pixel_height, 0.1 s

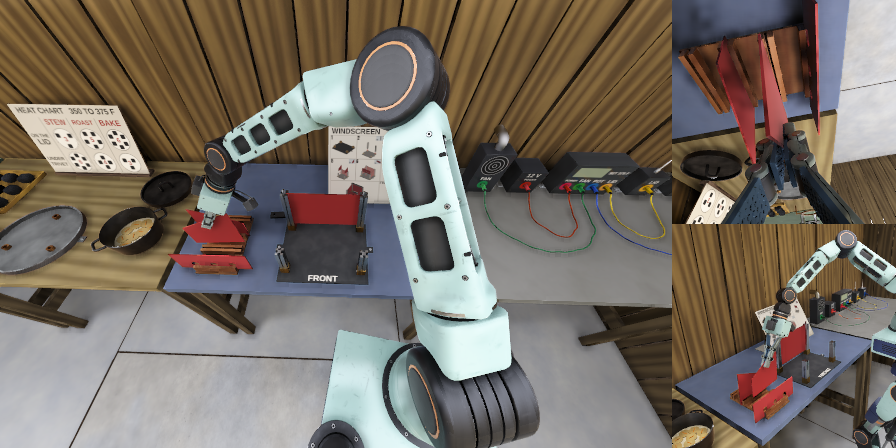R -359 543 402, -52 85 3, 2 4 -100, 2. Head 11 54. Camera 729, 0 81 59, 100 0 0

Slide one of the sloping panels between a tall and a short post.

R218215207500485500498
